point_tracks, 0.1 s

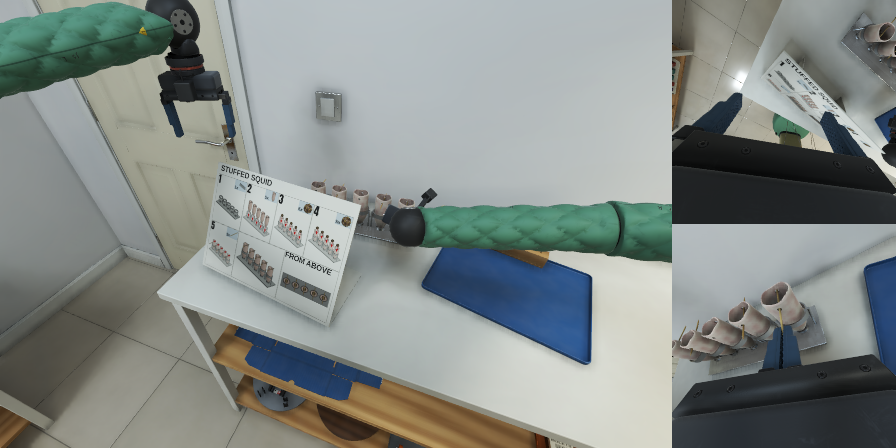R 189 -17 841, 14 -11 98, 90 42 -8, 2. L -298 -212 673, 0 77 63, 100 0 0, 110. Base. Camera 636, 0 -77 -63
0: (405.2, 221.4, 0.723)
1: (397.9, 215.3, 0.841)
2: (404.8, 218.5, 0.840)
10: (187.8, 72.2, 0.597)
11: (232.8, 130.0, 0.673)
12: (175.8, 129.9, 0.673)
base: (0.000, 0.000, 0.000)

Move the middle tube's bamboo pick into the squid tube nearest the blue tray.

0: (405.8, 219.2, 0.730)
1: (398.6, 213.6, 0.849)
2: (405.0, 216.5, 0.847)
10: (187.7, 72.3, 0.597)
11: (232.8, 130.1, 0.673)
12: (175.8, 130.0, 0.673)
